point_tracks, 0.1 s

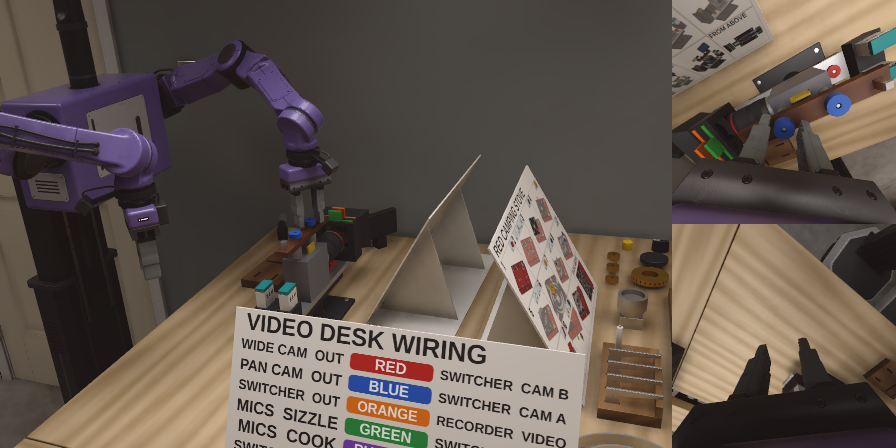R -332 77 1230, 7 93 37, -39 -31 87, 38. L -57 -12 1456, 7 92 38, -87 24 -43, 36. Base. Camera 755, -8 -92 -37
0: (137.1, 203.0, 1.186)
1: (151.6, 272.1, 1.205)
2: (146.6, 260.1, 1.256)
10: (303.0, 162.9, 1.411)
11: (296.3, 220.4, 1.444)
12: (319.7, 214.0, 1.468)
base: (0.000, 0.000, 0.000)

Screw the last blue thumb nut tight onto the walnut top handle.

0: (136.9, 203.0, 1.186)
1: (151.5, 272.1, 1.205)
2: (146.5, 260.1, 1.255)
10: (303.0, 163.0, 1.411)
11: (302.5, 222.2, 1.432)
12: (313.4, 212.6, 1.480)
